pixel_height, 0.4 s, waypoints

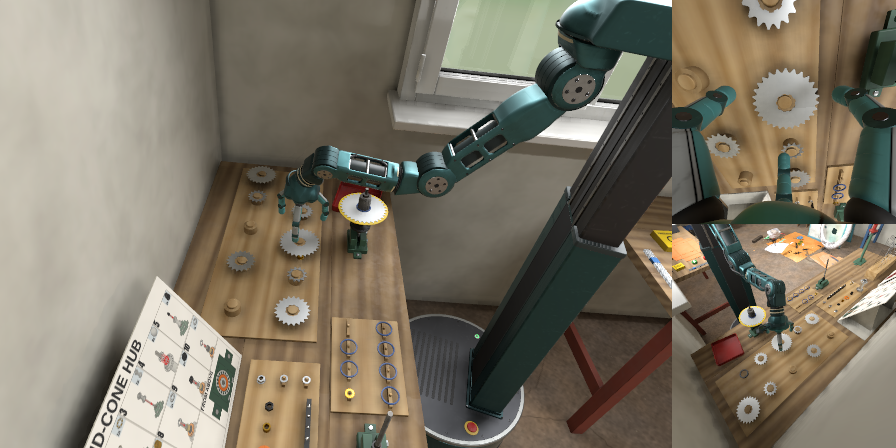R -15 809 920, 1 100 0, 79 -1 -61, 122, tips 0 -69 152, 60 35 152, -60 35 153. Base. Camera 914, 7 66 75, 99 -11 0

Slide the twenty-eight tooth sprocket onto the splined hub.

R300227086500499501501t500500500i500500500m500501500 B500500500
